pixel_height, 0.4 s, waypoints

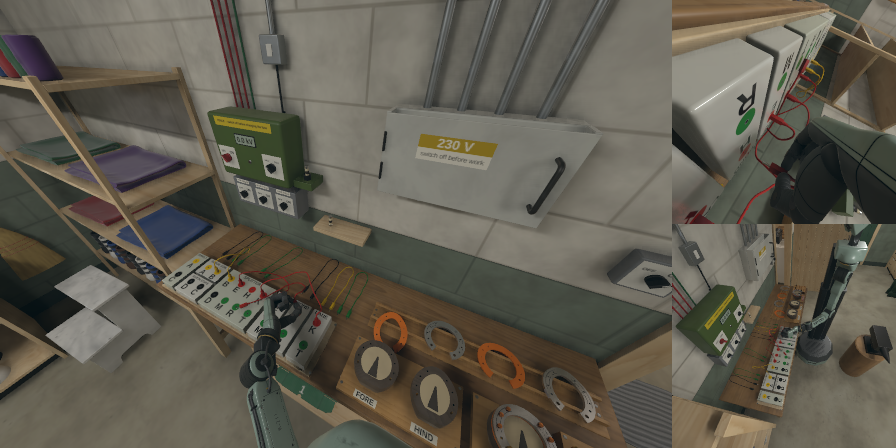R -144 718 469, 66 20 72, -74 3 67, 0, tips 24 43 129, 25 67 131, 8 54 76, -14 52 67. Base. Head -62 38. Camera 839, 0 62 79, 100 0 0

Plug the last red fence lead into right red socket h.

R296305087496500501500t503527483i506475480m500499500r500499501 B499500500
